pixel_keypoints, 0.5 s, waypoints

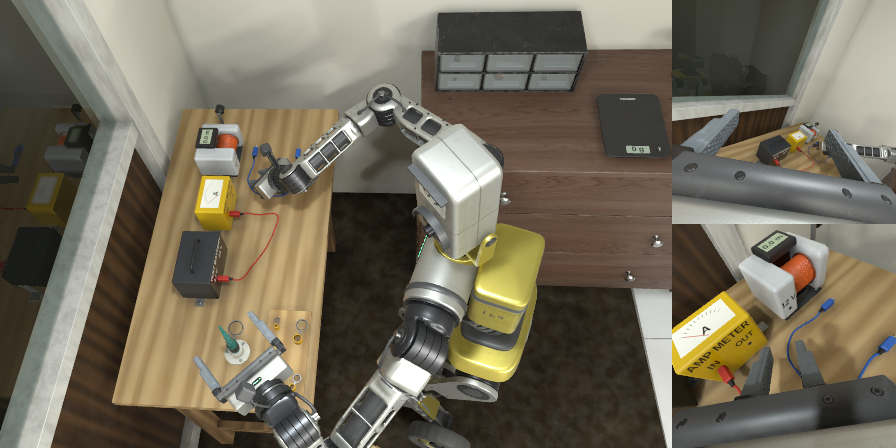R -213 -124 1710, -54 -6 84, 62 -71 35, 30. L -193 207 1110, -62 -62 48, 76 -63 17, 110. Base. Camera 1503, -8 -49 -87

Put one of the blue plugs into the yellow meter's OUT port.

R450415527439400535455393526 L429747500
